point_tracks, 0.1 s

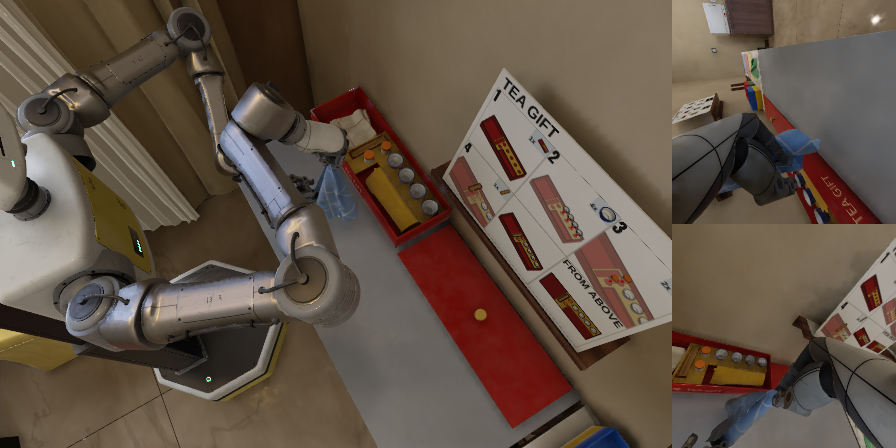R -12 -141 934, 6 39 92, 100 -4 -5, 0, tips 17 41 135, 19 54 135, 7 48 68, -11 47 60. L -64 -95 1148, 76 -19 62, -42 -87 25, 12, tips 15 -31 134, 16 -71 135, 7 -47 81, -11 -43 72. Base. Camera 1169, -6 -39 -92
0: (325.1, 127.0, 0.824)
1: (325.0, 159.9, 0.935)
2: (334.0, 159.4, 0.934)
3: (0.017, 0.041, 0.135)
4: (0.019, 0.054, 0.135)
5: (0.007, 0.048, 0.068)
6: (-0.011, 0.047, 0.060)
10: (274.3, 194.4, 1.073)
11: (309.3, 183.0, 1.152)
12: (314.0, 193.0, 1.144)
13: (0.015, -0.031, 0.134)
14: (0.016, -0.071, 0.135)
15: (0.007, -0.047, 0.081)
16: (-0.011, -0.043, 0.072)
base: (0.000, 0.000, 0.000)

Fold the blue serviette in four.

3: (0.020, 0.066, 0.125)
4: (0.022, 0.033, 0.126)
10: (274.3, 194.4, 1.073)
11: (309.2, 183.0, 1.152)
12: (314.0, 193.0, 1.144)
14: (0.016, -0.070, 0.136)
15: (0.006, -0.047, 0.080)
16: (-0.011, -0.043, 0.071)
